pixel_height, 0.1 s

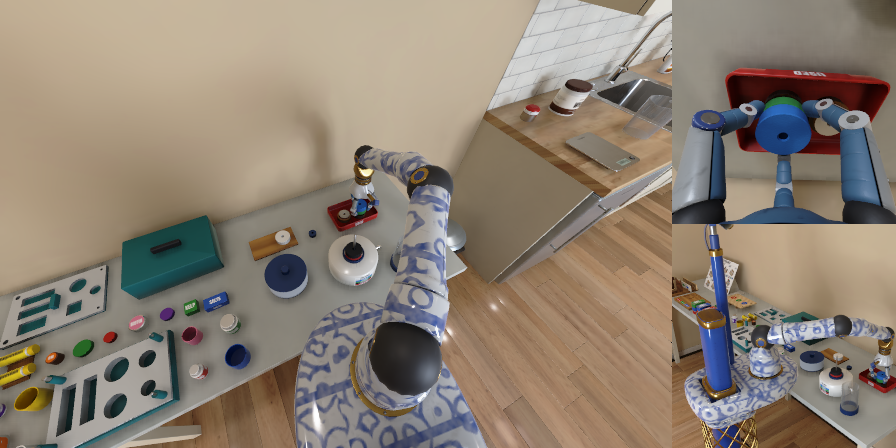R 95 784 680, -1 100 0, -100 -1 1, 49, tips 0 -33 146, 27 16 146, -29 17 146. Base. Head -17 53. Camera 830, 0 80 61, 100 0 0

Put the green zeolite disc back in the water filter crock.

R359202081500500500485t500511496i487493495m514491495 B500500500
